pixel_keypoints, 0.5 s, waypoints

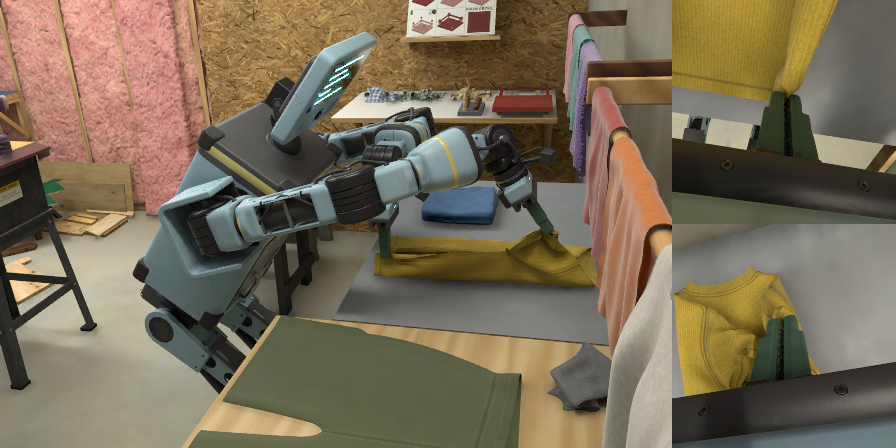R 432 5 1325, 58 80 15, -27 37 -89, 3. L 111 62 1452, 5 95 31, -27 31 -91, 3. Base. Camera 1512, -7 -92 -38

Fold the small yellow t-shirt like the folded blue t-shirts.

R676427535707489539708494544 L548459513549537515551533510 B500500500
